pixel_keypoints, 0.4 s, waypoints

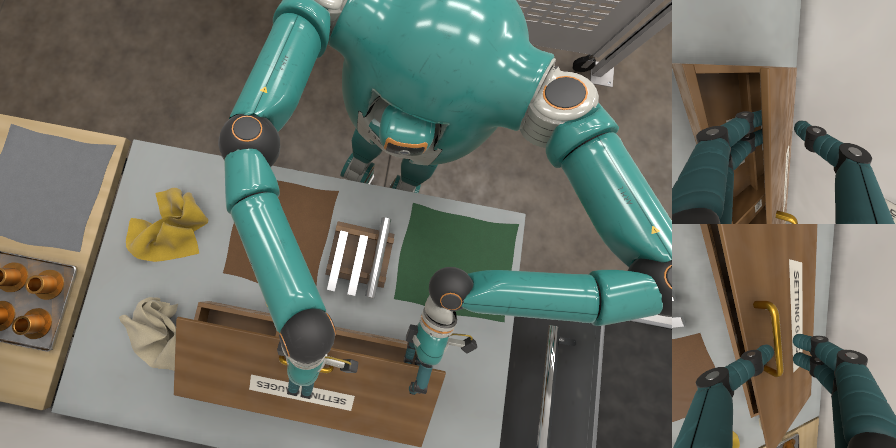R -56 269 696, -8 52 85, -19 83 -53, 21, tips 0 -20 145, 12 18 147, -12 17 146. L 153 305 738, -16 84 51, -14 49 -86, 25, tips 0 20 145, 12 -22 147, -12 -21 147. Base. Camera 1804, 0 -17 -99

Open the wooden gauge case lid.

R470690484471697485466726489t500501500i500500499m500500500 L593666498576742502576717495t500500500i500505499m500505499 B500500500
